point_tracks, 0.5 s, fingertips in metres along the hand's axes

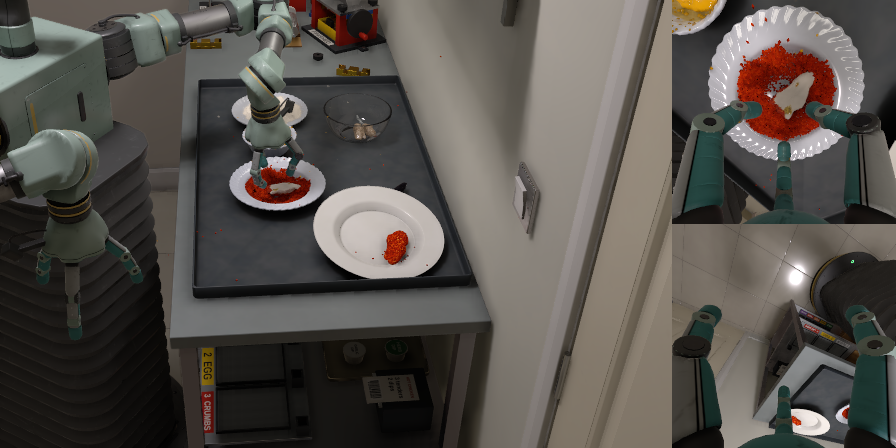R -377 104 1332, -3 81 59, -6 -59 81, 142, tips 0 -82 147, 71 41 147, -71 41 147. L -138 -114 1912, 3 72 69, 100 -4 -1, 59, tips 0 37 147, 32 -19 147, -34 -19 147. Base. Camera 1108, 3 -81 -59
0: (72.9, 228.0, 1.261)
1: (74.4, 329.1, 1.267)
2: (93.1, 258.7, 1.397)
3 thumb: (0.000, -0.082, 0.147)
4 index: (0.071, 0.041, 0.147)
5 middle: (-0.071, 0.041, 0.147)
10: (266.4, 125.9, 1.829)
11: (289.4, 169.5, 1.912)
12: (252.9, 171.0, 1.912)
13 thumb: (0.000, 0.037, 0.147)
14 index: (0.032, -0.019, 0.147)
15 middle: (-0.034, -0.019, 0.147)
base: (0.000, 0.000, 0.000)

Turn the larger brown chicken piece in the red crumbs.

0: (73.3, 229.2, 1.261)
1: (74.7, 330.3, 1.266)
2: (93.3, 259.6, 1.397)
3 thumb: (0.000, -0.083, 0.147)
10: (271.1, 122.0, 1.840)
11: (289.9, 170.9, 1.912)
12: (253.5, 170.5, 1.909)
14 index: (0.032, -0.018, 0.147)
15 middle: (-0.033, -0.019, 0.147)
